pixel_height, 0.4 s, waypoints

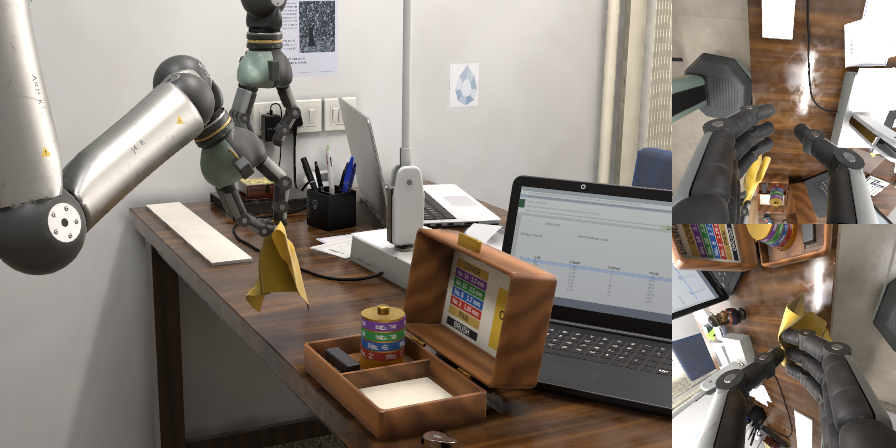R -90 345 1410, 49 85 20, -78 53 -32, 0, tips 0 -8 144, 23 7 146, 0 9 147, -23 7 146. L -119 274 1709, 0 100 0, 92 0 38, 22, tips 0 21 145, 23 -19 147, 0 -19 146, -23 -19 146. Base. Camera 529, 0 24 97, 100 0 0

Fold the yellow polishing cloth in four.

R272219184501499499501t500501499i500500500m500498500r500501499 L265136254500500500499t500500500i500501500m500500500r500500500 B500500501
